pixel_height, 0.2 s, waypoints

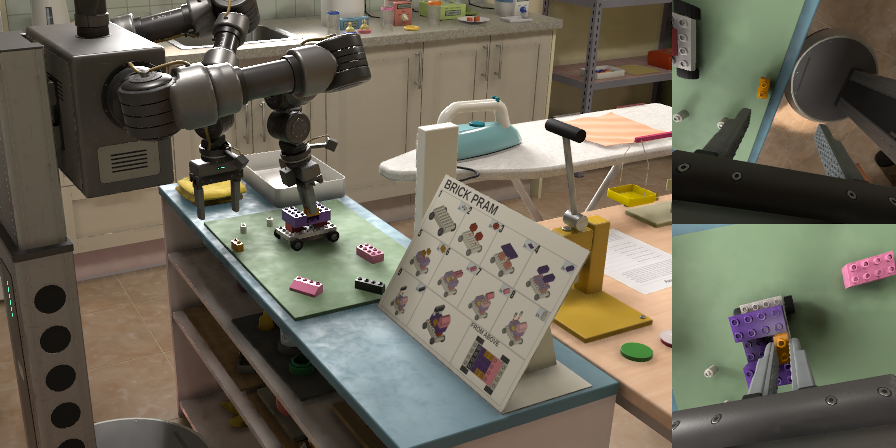R -59 739 1915, 21 97 14, 52 1 -85, 14. L -265 729 1870, 0 100 0, -83 0 -56, 75. Base. Camera 842, 0 38 93, 100 0 0

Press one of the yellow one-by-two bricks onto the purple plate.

R309209095500500500486 L217209113
